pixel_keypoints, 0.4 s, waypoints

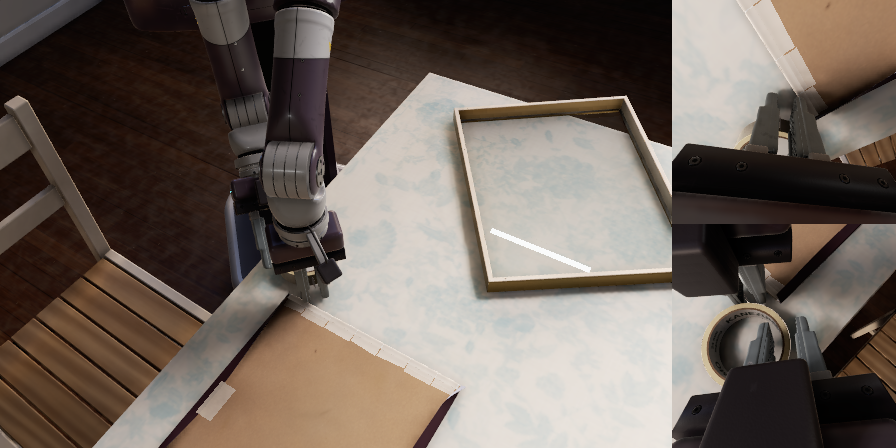R -83 49 934, 21 98 2, -96 21 -20, 26. L -31 90 904, 9 69 72, -97 22 -9, 16. Camera 755, -9 -65 -75

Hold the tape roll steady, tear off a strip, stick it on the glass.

R426429500449546497435551503 L466508500470596500483591499
